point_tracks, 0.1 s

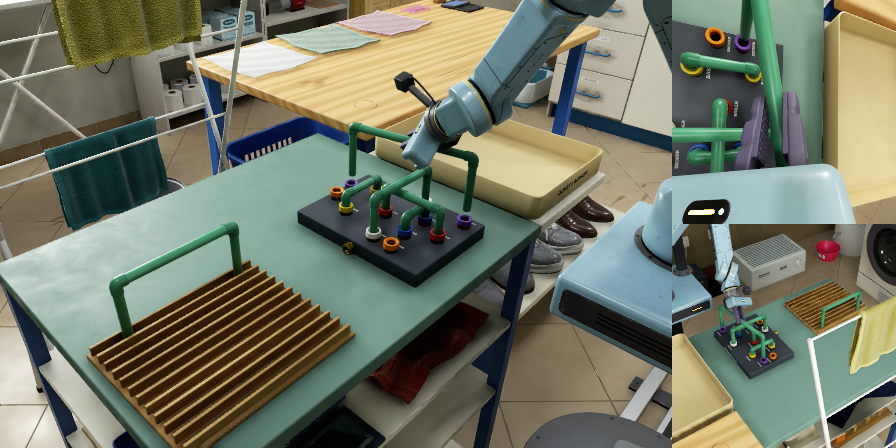R 137 -155 1044, -41 13 90, 48 -81 34, 13. Camera 612, 0 -84 -54
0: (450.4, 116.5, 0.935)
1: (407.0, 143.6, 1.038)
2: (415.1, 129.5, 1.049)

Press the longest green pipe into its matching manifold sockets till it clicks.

0: (449.3, 121.5, 0.939)
1: (407.8, 145.2, 1.044)
2: (412.6, 136.7, 1.051)
